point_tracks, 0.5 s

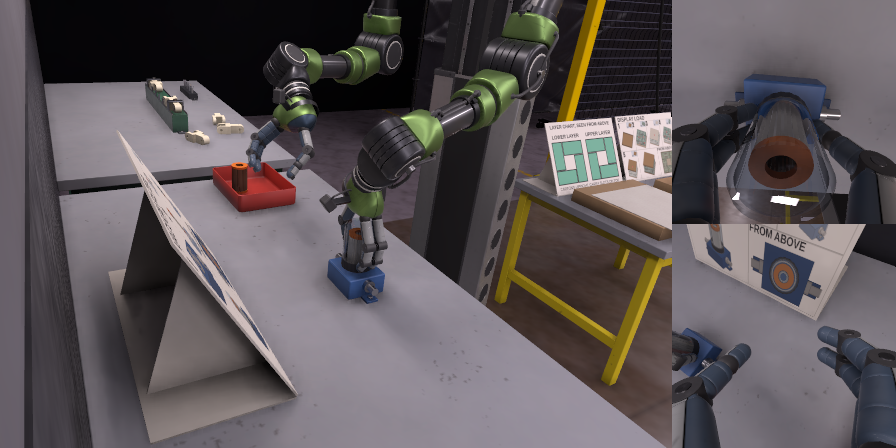R -121 -112 1019, -35 91 -23, -89 -25 37, 65, tips 0 -42 146, 12 41 147, -12 41 147. L 39 55 951, -7 90 43, -46 -42 79, 48, tips 0 33 145, 12 -33 147, -12 -32 146. Base. Camera 523, 7 -90 -43
0: (295.6, 113.0, 1.047)
1: (291.7, 170.2, 1.003)
2: (254.7, 161.1, 1.034)
3: (0.000, -0.042, 0.146)
4: (0.012, 0.041, 0.147)
5: (-0.012, 0.041, 0.147)
10: (362.8, 192.2, 0.899)
11: (347.6, 244.6, 0.978)
12: (365.9, 261.8, 0.924)
13: (0.000, 0.033, 0.145)
14: (0.012, -0.033, 0.147)
15: (-0.012, -0.032, 0.146)
base: (0.000, 0.000, 0.000)

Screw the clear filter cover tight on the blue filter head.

0: (295.6, 113.0, 1.047)
1: (291.9, 170.3, 1.003)
2: (254.6, 161.1, 1.034)
10: (363.0, 192.2, 0.899)
11: (363.3, 247.5, 0.972)
12: (349.3, 258.7, 0.930)
13: (0.000, 0.006, 0.136)
14: (0.012, -0.009, 0.141)
15: (-0.012, -0.009, 0.140)
